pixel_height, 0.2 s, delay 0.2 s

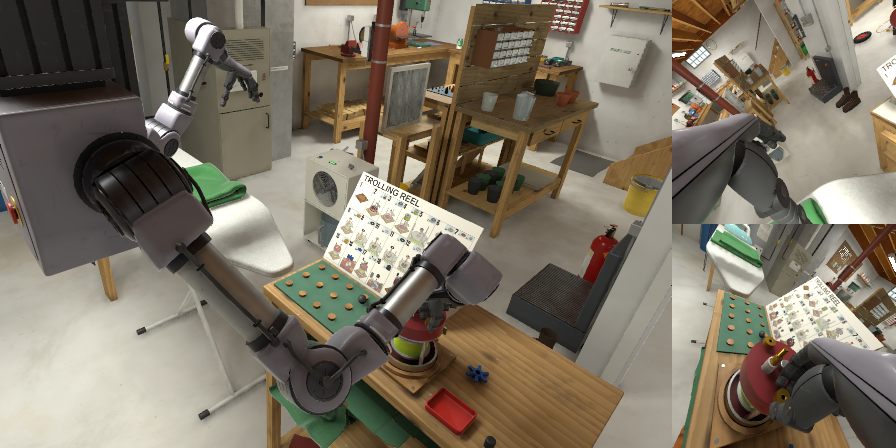R 247 644 709, 1 100 0, -11 0 99, 20, tips 16 30 124, 22 65 125, 5 64 124, -11 40 65, -27 38 59. L -272 389 1380, 0 100 0, -73 0 -68, 96, tips 15 12 123, 26 -105 124, 5 -106 125, -16 -106 122, -40 -102 103. Base. Camera 805, 4 51 86, 100 -7 0

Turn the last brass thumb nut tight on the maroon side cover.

R428319160499593501480t501518494i499493498m500492498r500500495l500500496 L239100415t500500500 B500500500
